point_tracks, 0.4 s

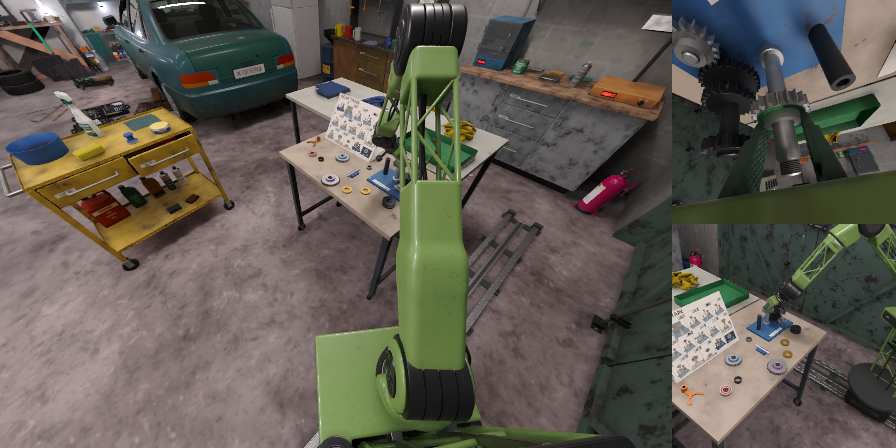R 334 -324 1139, 55 24 80, -53 -65 55, 41. Base. Camera 793, 0 -65 -76
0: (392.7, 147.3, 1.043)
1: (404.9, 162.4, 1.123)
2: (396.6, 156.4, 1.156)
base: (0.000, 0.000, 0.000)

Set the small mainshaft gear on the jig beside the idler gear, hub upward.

0: (390.6, 156.7, 1.081)
1: (401.9, 170.1, 1.163)
2: (395.3, 165.1, 1.191)
